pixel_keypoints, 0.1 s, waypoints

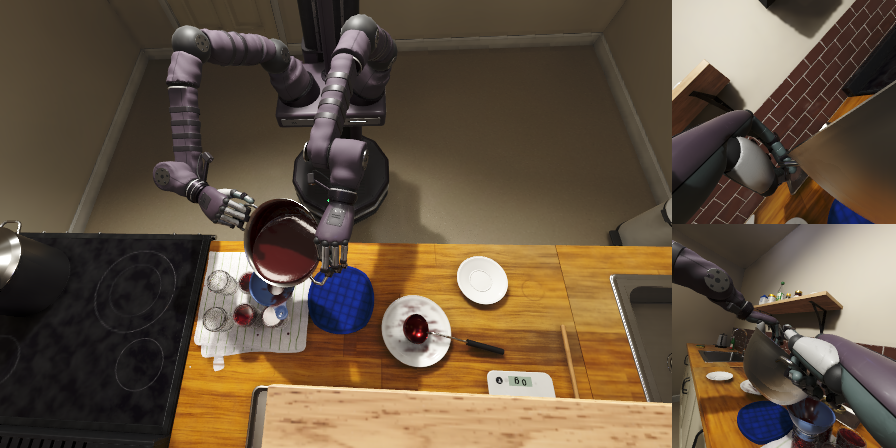R -214 -25 857, 81 36 47, 35 34 -87, 0, tips 59 114 87, 21 43 84, 4 46 80, -11 41 83, -29 40 53. L -13 90 754, 5 79 61, 37 -58 72, 0, tips 10 -44 137, 19 -39 137, 3 -64 139, -13 -51 136, -27 -54 121. Camera 1003, -7 -39 -92

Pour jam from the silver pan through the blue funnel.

R376460487419480501421487494t500500500i500499495m501499493r500499489l500500500 L487495476494549483491558484t509476489i500510494m501506498r500500500l500499500
